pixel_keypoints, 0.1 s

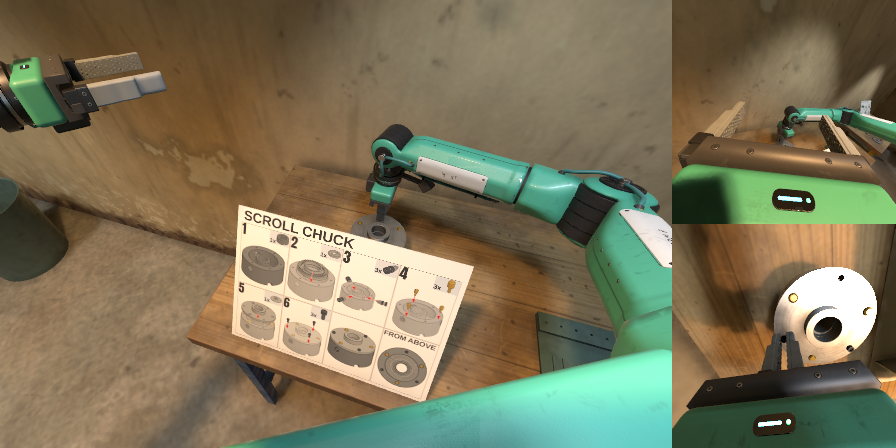R 118 -27 814, -1 65 76, -36 71 -61, 8. L -247 -193 399, 80 -41 44, 60 51 -61, 110. Base. Camera 689, 0 -64 -77

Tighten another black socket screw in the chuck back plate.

R549430499546476503542491495 L190304500 B500500500
